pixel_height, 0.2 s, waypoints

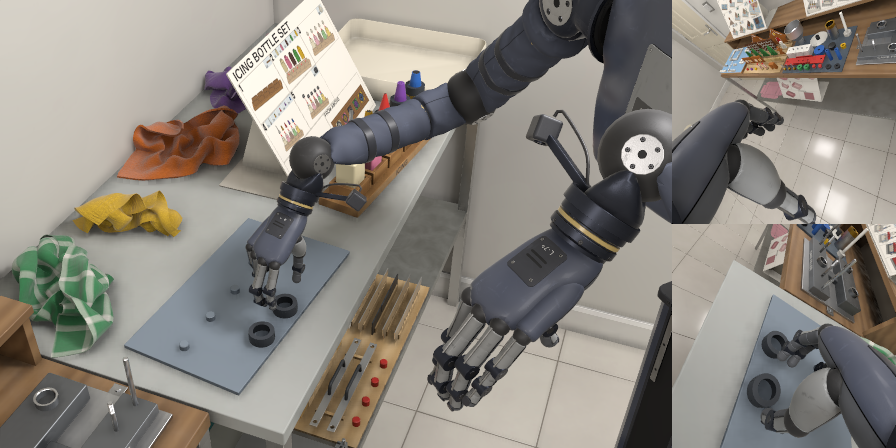R -89 939 1030, -1 100 0, -59 0 -81, 59, tips 15 10 124, 23 83 125, 7 84 125, -10 40 66, -22 39 59. L 144 560 523, 0 100 0, 90 0 44, 96, tips 15 12 123, 21 -106 124, 4 -106 125, -13 -107 122, -28 -104 102. Camera 997, 0 62 79, 100 0 0

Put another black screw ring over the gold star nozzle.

R283291051500500500489t500507500i500495500m500495500r500500500l500500500 L496356437500500500500
